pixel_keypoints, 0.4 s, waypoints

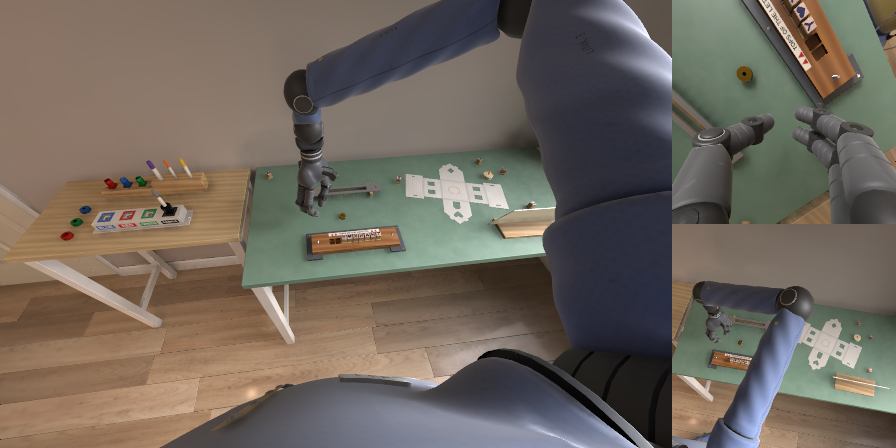R -65 -61 817, 2 71 71, -56 59 -58, 24, tips 0 -25 176, 15 23 178, -15 22 178. Base. Camera 1482, 0 -62 -78

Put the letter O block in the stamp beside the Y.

R450394588460434579449442587t500500500i500500500m500500500 B500500500
